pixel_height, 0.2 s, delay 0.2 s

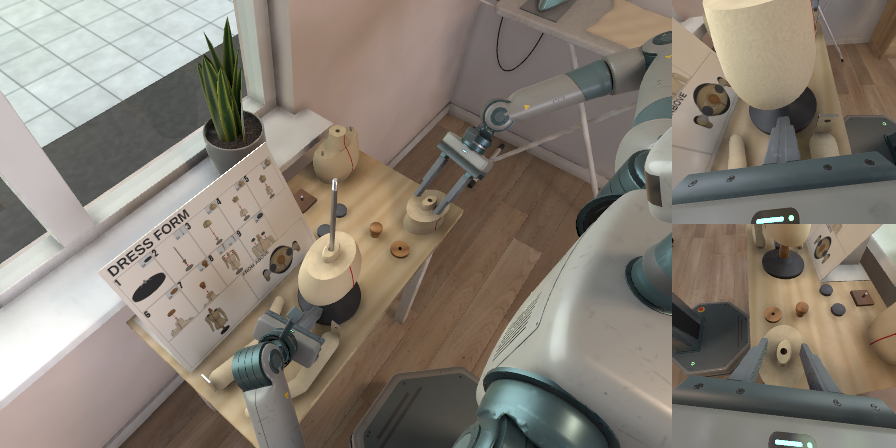R 268 866 700, -50 77 -38, -60 0 80, 60. L -13 919 412, 36 65 67, 88 0 -47, 0. Base. Camera 948, 3 81 58, 100 -4 0

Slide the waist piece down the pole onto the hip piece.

R427200080500500500460 L315313022499500500500 B500500500
